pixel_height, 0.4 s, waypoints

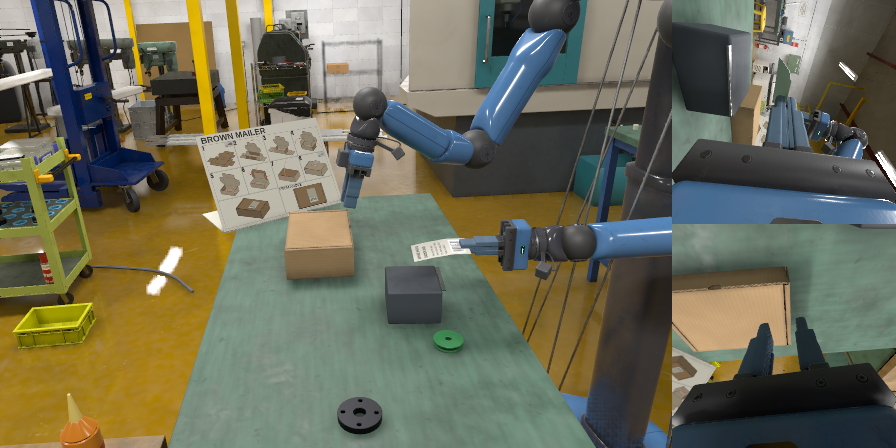R 13 421 1158, -24 97 -4, 16 0 -99, 30. L 248 468 983, -100 1 3, -1 -100 0, 0. Base. Camera 616, -1 38 92, 100 4 0

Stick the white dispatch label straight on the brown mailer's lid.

R348199195 L465244150500500501501 B500500500
